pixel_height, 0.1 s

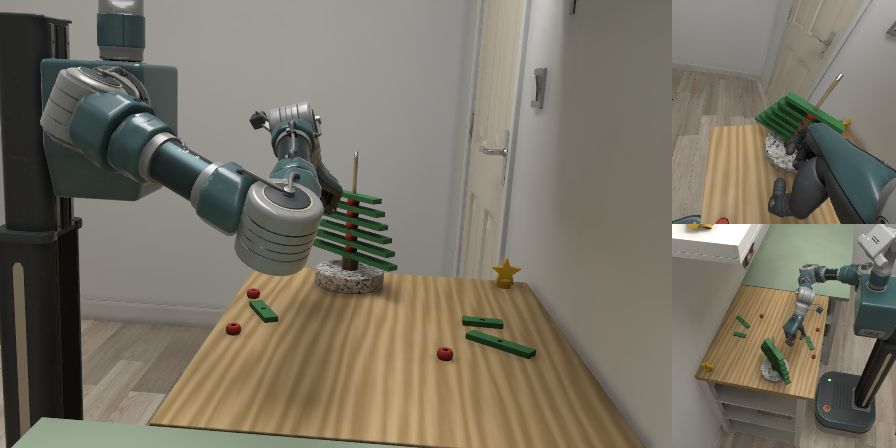R -48 262 1260, -20 96 17, 65 0 76, 22, tips 17 21 107, 17 73 108, 6 43 74, -10 40 66, -21 39 60. Base. Camera 409, 1 21 98, 100 -5 0

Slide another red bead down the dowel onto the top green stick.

R283243101500494500499t500500500i500499500m500500500r500500500l501500499 B500500500
